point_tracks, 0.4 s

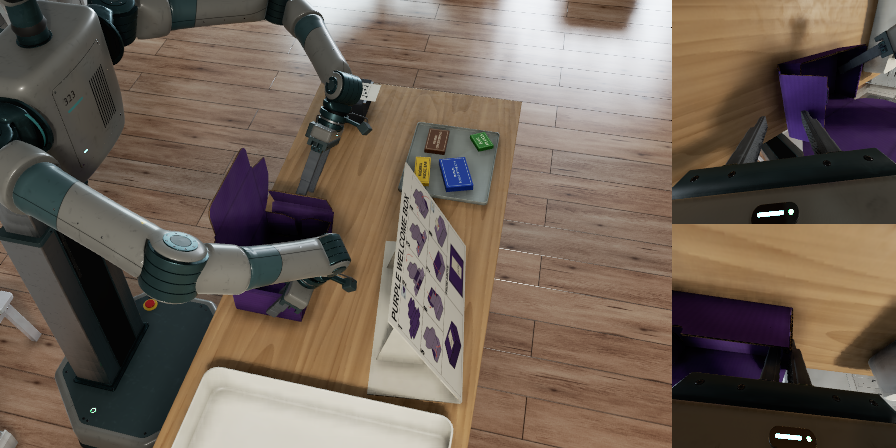R -136 186 1630, -47 48 74, -27 71 -64, 11. L -72 -84 1775, -35 89 31, -24 23 -94, 64. Base. Camera 1345, -4 -68 -73
0: (297.3, 283.8, 1.541)
1: (276.0, 301.2, 1.639)
2: (271.5, 312.1, 1.620)
10: (322.1, 142.6, 1.739)
11: (300.2, 191.5, 1.736)
12: (309.9, 185.1, 1.815)
base: (0.000, 0.000, 0.000)

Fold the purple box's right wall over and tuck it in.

0: (297.3, 283.5, 1.542)
1: (276.0, 301.0, 1.640)
2: (271.4, 311.8, 1.620)
10: (327.4, 168.7, 1.718)
11: (293.7, 210.9, 1.701)
12: (303.3, 208.8, 1.782)
